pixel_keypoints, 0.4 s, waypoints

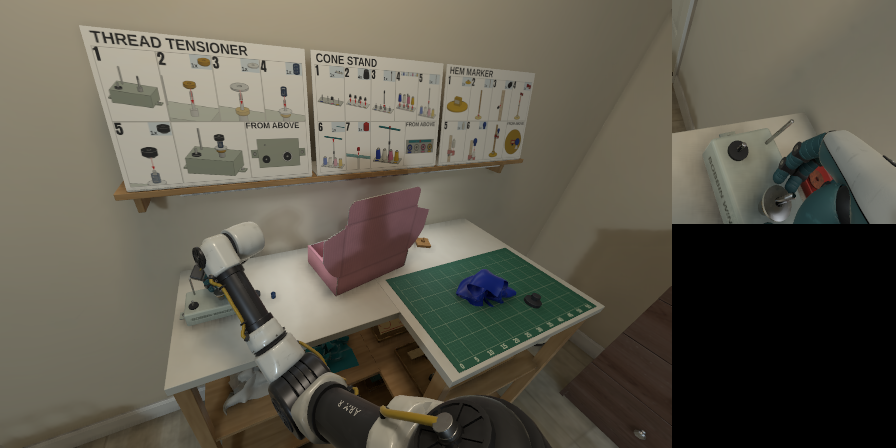R -309 177 676, -6 85 52, -87 -31 40, 36, tips 16 21 124, 24 73 125, 6 72 125, -10 42 57, -22 41 51. Base. Head -48 28. Camera 599, 7 -85 -52

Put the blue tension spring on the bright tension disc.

R375541493393601491375587496t499499500i500500500m500502500r500497507l501498505 B500500500 E501500
